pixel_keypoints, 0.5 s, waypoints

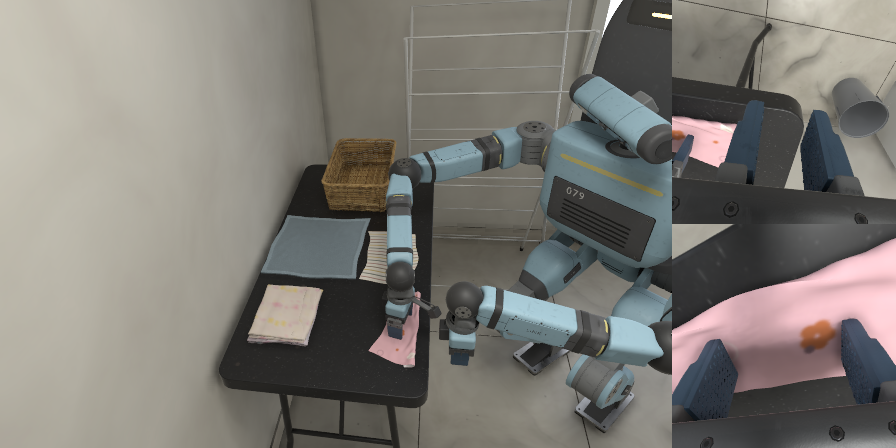R 179 272 1329, 9 79 60, -40 58 -71, 80. L 283 296 1101, 9 80 60, -18 60 -78, 32. Camera 1783, -9 -80 -60

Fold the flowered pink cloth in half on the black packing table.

R567605491569628496564674486 L625637501
